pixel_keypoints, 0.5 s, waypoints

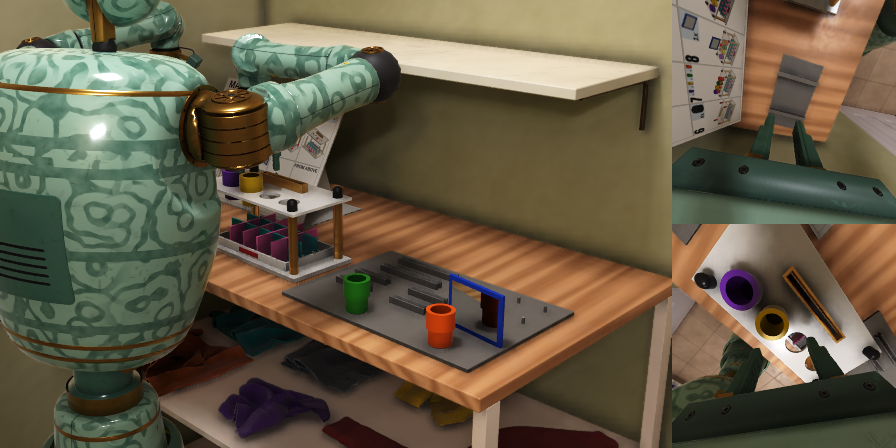R -153 -115 1829, 1 95 31, 97 -9 23, 61. L -372 -238 2097, 1 95 32, -73 22 -65, 27. Base. Camera 685, -1 -94 -33

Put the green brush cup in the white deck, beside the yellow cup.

R468378433450480422495472429 L331260500325343500343338500 B500500500
